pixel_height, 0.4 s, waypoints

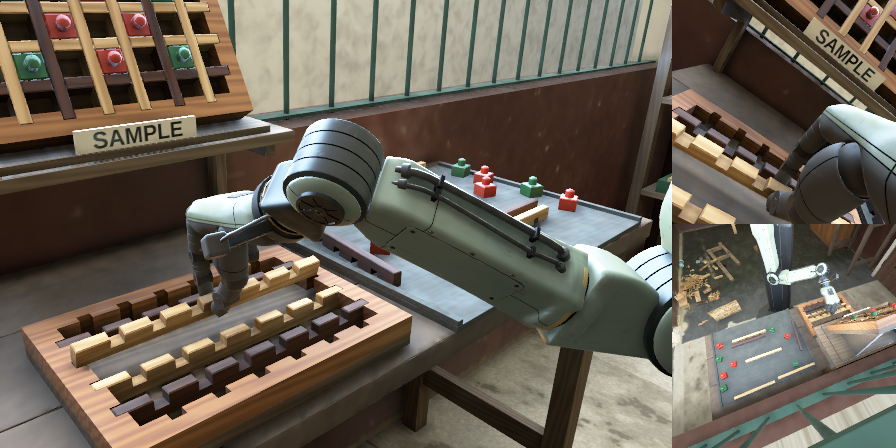R -130 328 595, -19 96 21, -60 -28 75, 1, tips 19 41 149, 21 70 150, 8 54 76, -13 52 68. Base. Camera 393, 1 37 93, 100 -3 0

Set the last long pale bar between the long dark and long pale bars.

R214298060490500493499t501508498i501493498m500500500r500500500 B500500500
